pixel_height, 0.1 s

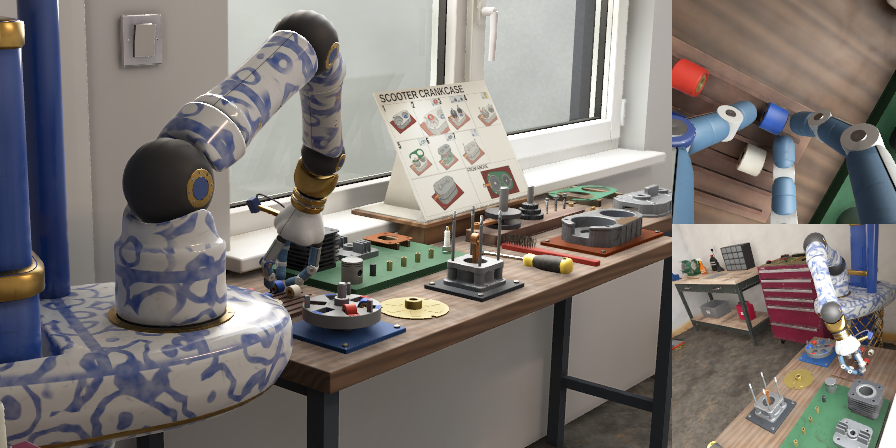R -88 538 1933, -28 93 24, 66 1 75, 24, tips 0 -32 146, 12 7 147, -12 7 146. Base. Camera 567, 0 22 98, 100 -1 0

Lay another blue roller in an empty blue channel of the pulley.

R282278027500500500501t500499501i501500500m500500500 B500500500
